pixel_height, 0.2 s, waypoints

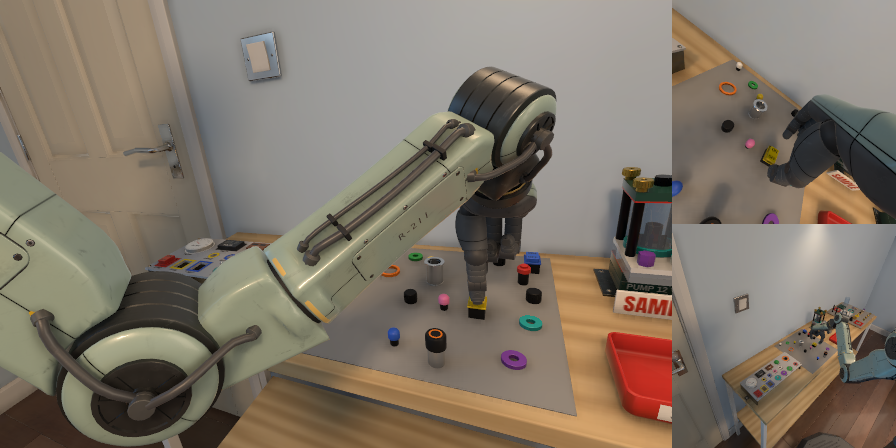R 170 273 448, -1 100 0, 42 1 91, 34, tips 19 20 149, 19 93 150, 8 53 89, -13 49 79. Camera 333, -4 35 93, 99 12 0

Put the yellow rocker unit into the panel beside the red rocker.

R478282051500500499499t500500500i500500500m500500499r500500499
